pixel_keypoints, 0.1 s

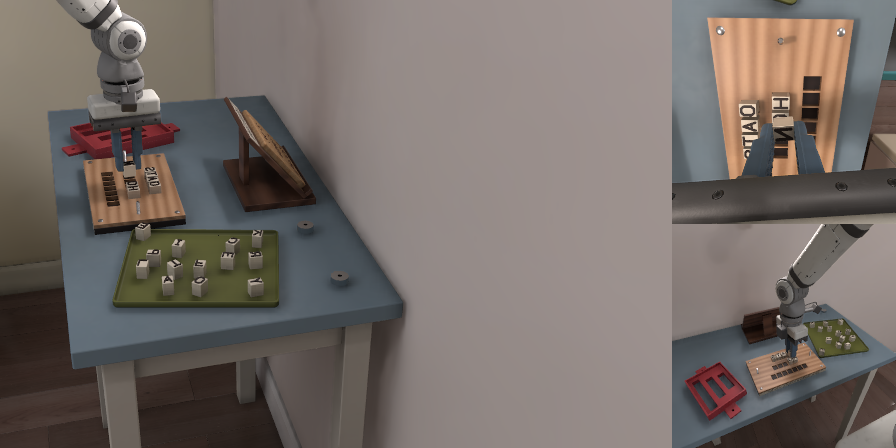R -358 -106 1489, -5 87 49, -91 16 -37, 19. Base. Camera 1596, 5 -87 -49

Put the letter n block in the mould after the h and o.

R289314517302408515286411519
